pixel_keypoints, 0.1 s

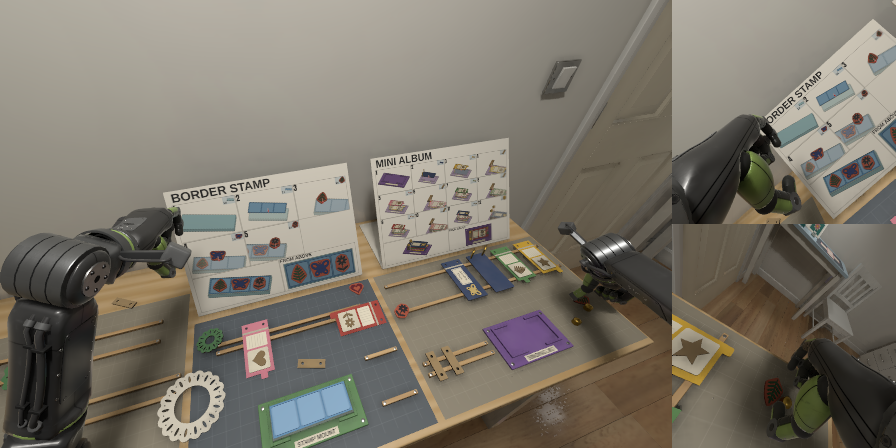R 624 178 716, 0 75 66, 98 -15 16, 30, tips 16 16 107, 16 78 108, 6 44 75, -10 40 67, -22 40 59. L -282 46 518, -3 47 88, 9 88 -46, 27, tips 16 -18 106, 16 -76 108, 6 -44 74, -10 -40 66, -22 -39 59. Base. Camera 632, 0 -74 -67

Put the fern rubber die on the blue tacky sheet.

R779559502739609501757603503t500500500i500500500m500500500r500499500l500500500 L305487500341557497345517502t500501500i500500501m500500500r500500500l500500500 B500500500
